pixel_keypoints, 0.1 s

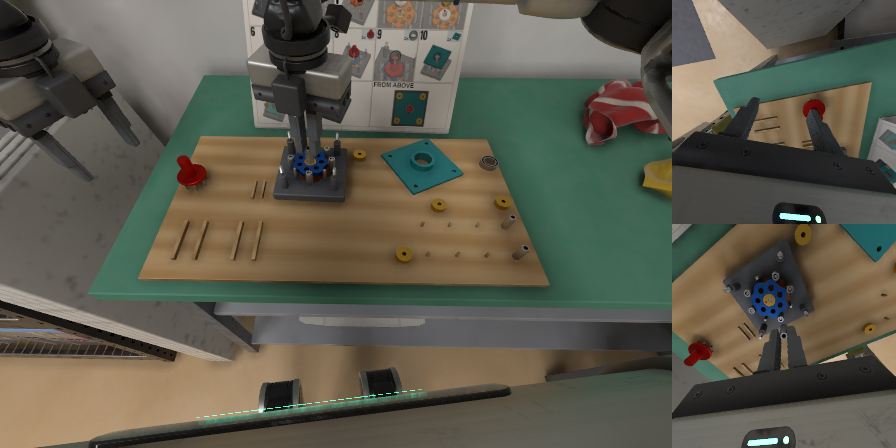R -41 -117 408, 0 56 83, 95 25 -18, 10. L -317 -97 383, -1 56 83, 44 -74 51, 67. Base. Head -6 56. Camera 390, 0 -56 -83

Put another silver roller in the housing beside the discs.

R444269569451384551463388557 L192259500295367497244422503 B500500500
